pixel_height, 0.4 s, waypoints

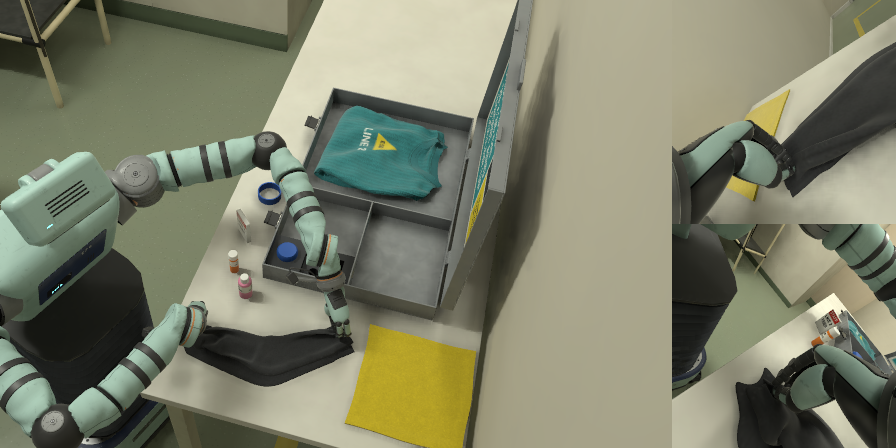R -234 1410 786, 0 100 -3, 15 3 99, 0, tips 13 39 102, 18 47 105, 3 45 104. L 83 1409 791, 4 100 -9, -47 10 88, 0, tips 13 -38 102, 15 -49 105, 3 -46 104. Base. Camera 1426, 5 79 62, 100 -6 0

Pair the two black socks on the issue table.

R190342016500490500501t503516492i499486494m500495497 L330329018500487500501t503483491i502516494m501504498 B500500500
